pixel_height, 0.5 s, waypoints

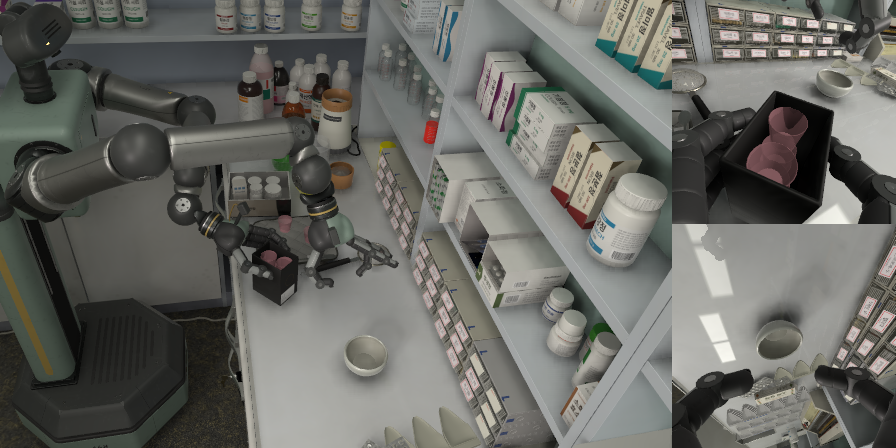R 76 841 807, 35 86 -37, 92 -25 29, 48, tips 0 -34 129, 23 103 129, 0 32 131, -23 101 130. L -80 902 913, 88 35 -32, -30 -11 -95, 60, tips 0 42 145, 23 -32 146, 0 -36 146, -23 -41 146. Camera 992, 4 65 76, 100 -7 0

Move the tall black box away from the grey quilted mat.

R345280151500500500499t500500501i500500500m500500500r500502499 L283207165502480498486t500482497i500504499m500510498r500514498
